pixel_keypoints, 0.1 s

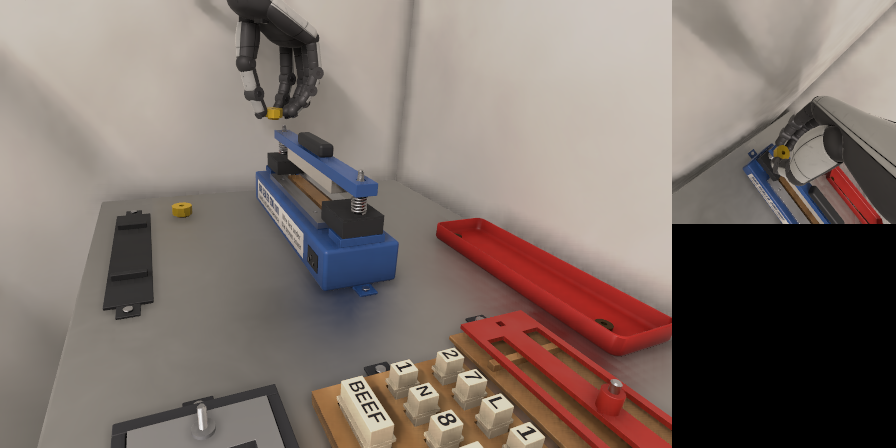R -111 -205 739, -6 93 37, 71 -22 67, 22, tips 22 43 176, 30 85 178, 6 88 178, -18 82 173, -39 85 155. Base. Camera 266, 5 -93 -38

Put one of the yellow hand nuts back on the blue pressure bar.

R447216511440328519452326505t501509498i500494498m500497499r500500500l500500500 B500500500
